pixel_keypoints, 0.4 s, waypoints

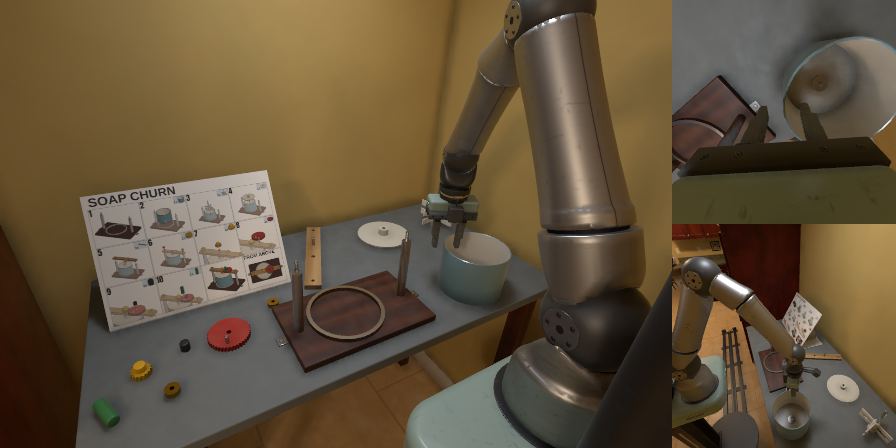R 272 45 914, -1 88 47, 100 3 -3, 42. Camera 1401, 1 -88 -47

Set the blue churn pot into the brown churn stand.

R613482520593544519617546519
